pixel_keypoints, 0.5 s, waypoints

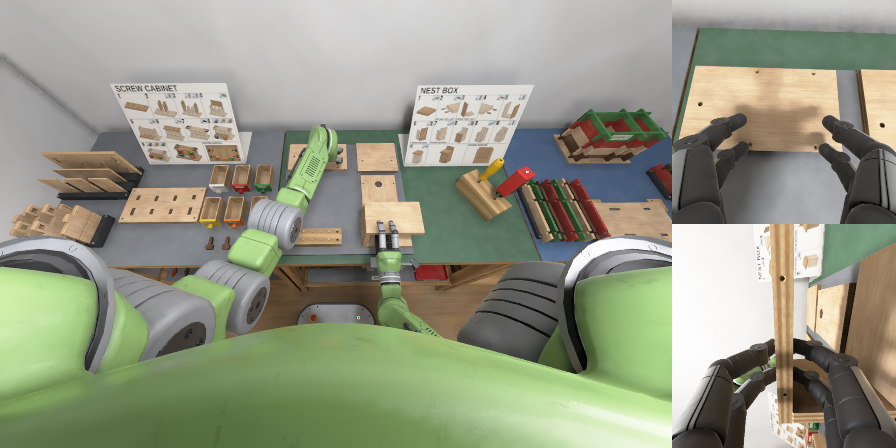R 152 7 705, 0 -90 43, 1 43 90, 8, tips 19 -11 145, 18 12 146, -18 12 146, -18 -12 146. L -43 -269 908, -1 -11 99, 100 -1 1, 84, tips 19 50 146, 18 -50 147, -18 -50 147, -18 51 146. Base. Head 0 65. Camera 787, 0 -42 -91

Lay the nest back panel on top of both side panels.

R551557501548500507546503495t500534477i500451458m500451458r500548459 L487395513502403511475403512t500500500i500500500m500500500r500500500 B500500500
